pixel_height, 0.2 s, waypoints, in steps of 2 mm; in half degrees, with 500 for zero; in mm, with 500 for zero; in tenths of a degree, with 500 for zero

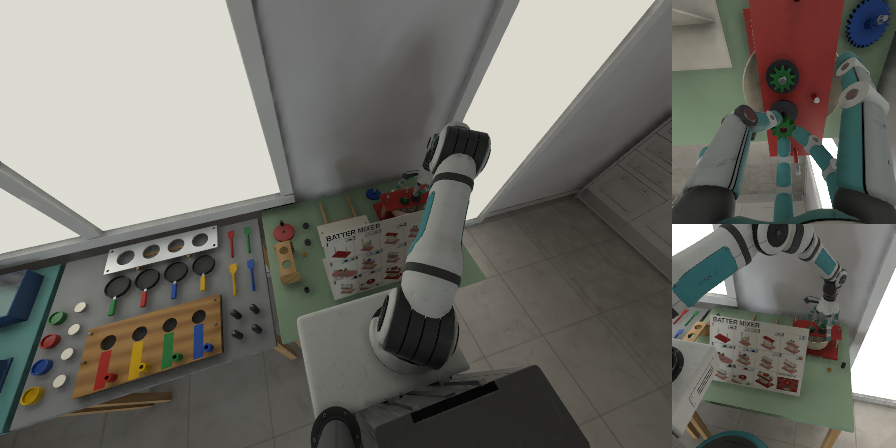R 368 823 727, -2 100 0, 65 1 76, 22, tips 0 -19 147, 89 -29 145, 11 14 146, -12 16 146, -100 -32 140. Base. Camera 1795, 0 83 56, 100 0 0

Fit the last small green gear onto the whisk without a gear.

R417192483500500500485t500511494i500500500m495489493r503495498l500500500 B500500500
